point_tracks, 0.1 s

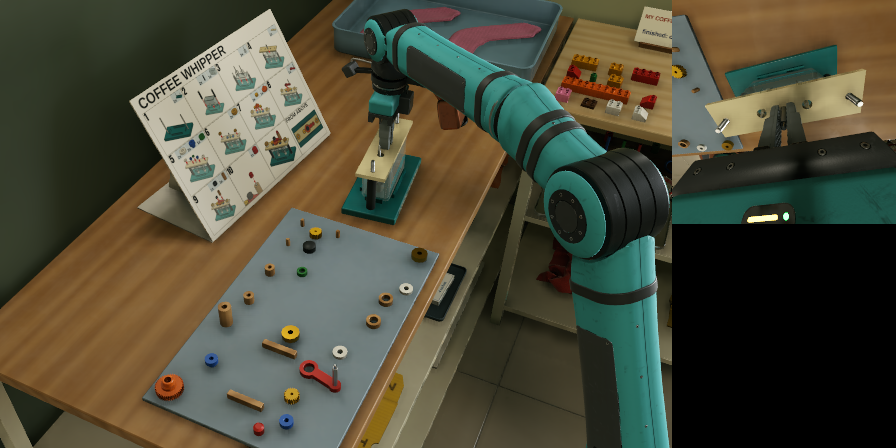R 98 -164 1478, -1 75 67, 32 -63 71, 9. Camera 980, 1 -75 -67
0: (388.2, 86.3, 1.398)
1: (383.0, 143.5, 1.467)
2: (387.0, 135.3, 1.488)

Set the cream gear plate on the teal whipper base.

0: (387.7, 86.6, 1.398)
1: (381.5, 145.9, 1.462)
2: (387.6, 133.5, 1.494)
